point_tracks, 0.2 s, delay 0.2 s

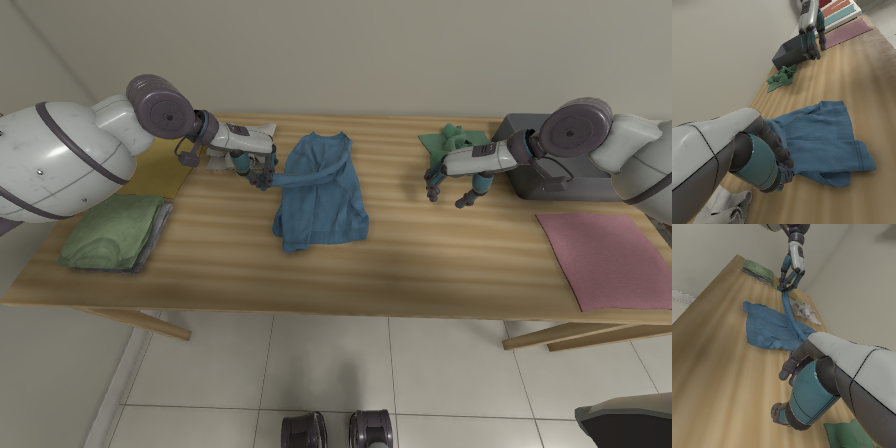R 271 -64 611, 0 53 85, -90 -36 23, 40, tips 21 28 153, 30 88 155, 6 88 155. L -181 -110 629, 0 54 84, -85 45 -29, 0, tips 20 -46 154, 32 -62 155, 6 -61 155. Base. Head -5 57. Camera 1386, 0 -54 -84
0: (469.5, 159.7, 0.509)
1: (459.8, 201.0, 0.604)
2: (434.7, 192.4, 0.618)
3: (0.021, 0.028, 0.153)
4: (0.030, 0.088, 0.155)
5: (0.006, 0.088, 0.155)
10: (248.7, 139.2, 0.528)
11: (258.6, 180.3, 0.626)
12: (266.1, 177.1, 0.632)
13: (0.020, -0.046, 0.154)
14: (0.032, -0.062, 0.155)
15: (0.006, -0.061, 0.155)
base: (0.000, 0.000, 0.000)
head: (-0.080, 1.000)

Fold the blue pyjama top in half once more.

0: (469.4, 159.7, 0.509)
1: (459.7, 200.9, 0.604)
2: (434.7, 192.5, 0.618)
3: (0.022, 0.027, 0.154)
4: (0.030, 0.089, 0.155)
5: (0.006, 0.089, 0.155)
10: (232.9, 143.8, 0.553)
11: (244.9, 182.9, 0.651)
12: (252.0, 179.4, 0.657)
13: (0.025, -0.077, 0.141)
14: (0.028, -0.042, 0.146)
15: (0.007, -0.051, 0.149)
head: (-0.077, 1.000)
